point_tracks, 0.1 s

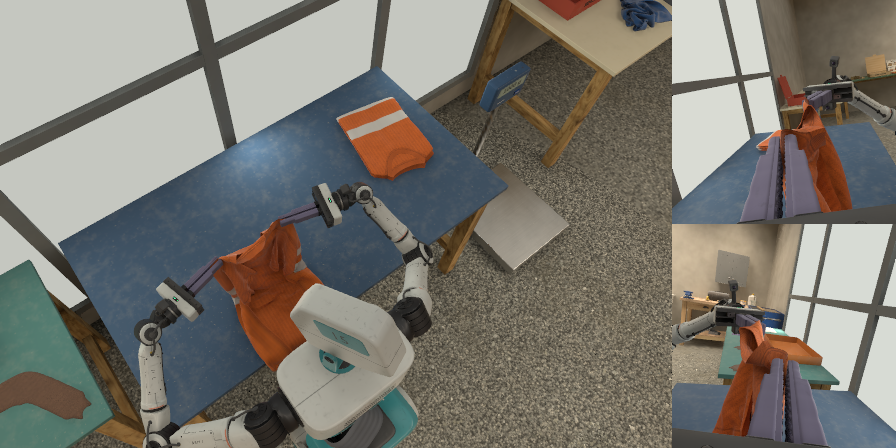R -158 -10 1556, -92 34 -22, -40 -82 41, 4. L -341 111 1482, 62 -68 40, 79 56 -25, 4. Base. Camera 1684, 3 -49 -87
0: (319.2, 206.6, 1.582)
1: (283.7, 223.0, 1.551)
2: (280.8, 216.5, 1.561)
10: (185.0, 292.7, 1.434)
11: (218.8, 264.4, 1.479)
12: (212.6, 259.4, 1.485)
base: (0.000, 0.000, 0.000)

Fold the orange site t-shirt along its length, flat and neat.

0: (322.2, 210.2, 1.576)
1: (286.4, 226.3, 1.545)
2: (284.0, 220.8, 1.554)
10: (187.8, 297.4, 1.428)
11: (221.9, 269.0, 1.472)
12: (215.4, 263.8, 1.479)
base: (0.015, 0.000, 0.000)
